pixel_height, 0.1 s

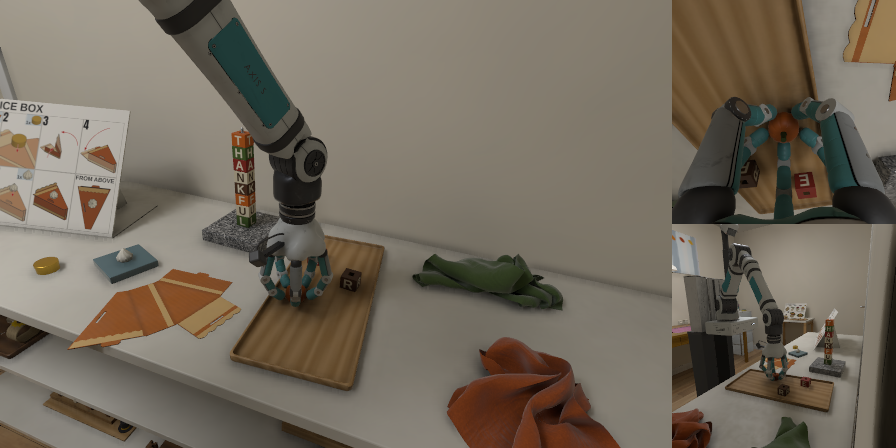R -46 402 514, 0 100 0, -9 0 100, 41, tips 0 -28 147, 27 -9 147, 17 23 146, -17 23 147, -27 -9 146. Base. Camera 431, 3 45 89, 100 -7 0

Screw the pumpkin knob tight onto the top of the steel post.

R295289028500500500492t500505500i495502500m498497500r503496500l504501500 B500500500
